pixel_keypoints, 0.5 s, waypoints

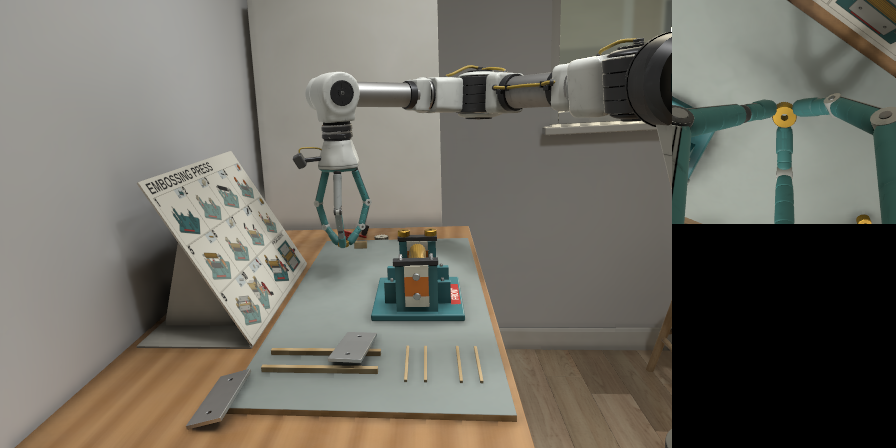R 15 33 1157, 6 97 23, 12 -24 96, 16, tips 0 -14 199, 13 8 198, -12 8 199. Base. Camera 379, -6 -97 -23

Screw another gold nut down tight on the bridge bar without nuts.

R520424419527520428519518413t500510497i487492495m513491495 B500500500
